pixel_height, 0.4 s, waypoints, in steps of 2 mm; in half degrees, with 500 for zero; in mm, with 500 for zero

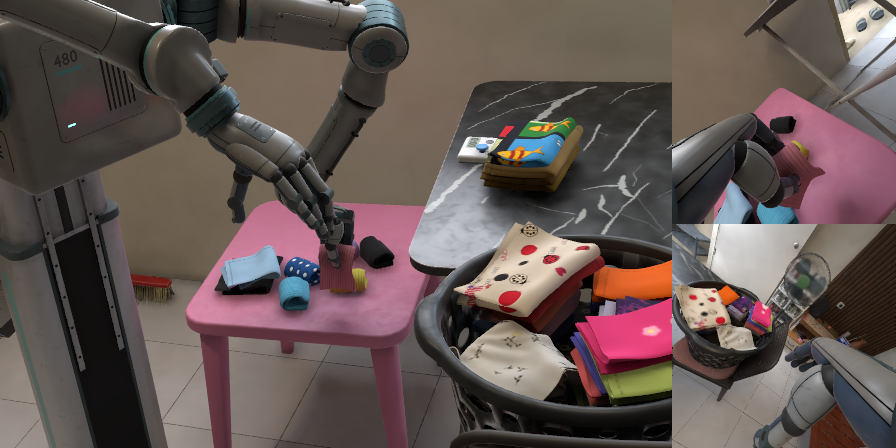R -113 570 1071, 0 100 0, 95 0 -32, 93, tips 15 -10 122, 21 103 119, 4 105 123, -13 105 119, -28 101 98. L -82 1015 1728, -1 100 0, -43 0 -90, 21, tips 16 -25 122, 20 -61 123, 4 -60 123, -13 -55 120, -27 -56 107. Camera 1549, -4 48 88, 100 9 0

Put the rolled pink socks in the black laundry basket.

R283215490 L340250287500506500497t499497499i501502500m500501500r500501500l500499500
